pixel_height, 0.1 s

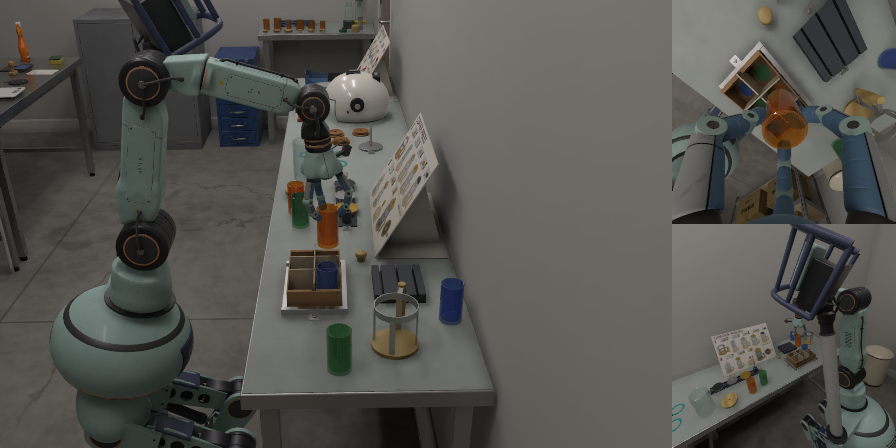R -29 668 1412, 10 99 -1, 33 -4 -94, 46, tips 0 -30 147, 28 15 146, -26 16 146. Base. Camera 878, -1 45 89, 100 1 0

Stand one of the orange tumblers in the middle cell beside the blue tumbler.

R326214200499504500485t500509497i488492496m510494497
